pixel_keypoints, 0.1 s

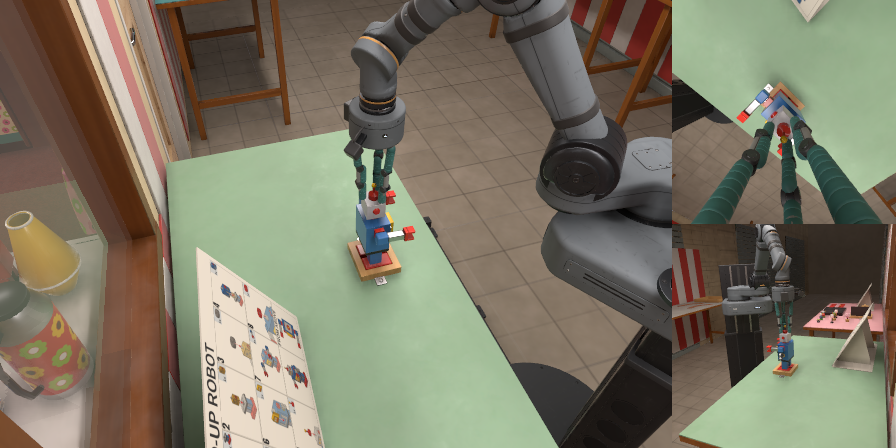R 76 -67 1009, 2 71 71, -97 17 -14, 30. Base. Camera 881, -3 -71 -71

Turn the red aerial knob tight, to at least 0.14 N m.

R538377500541449498531451502
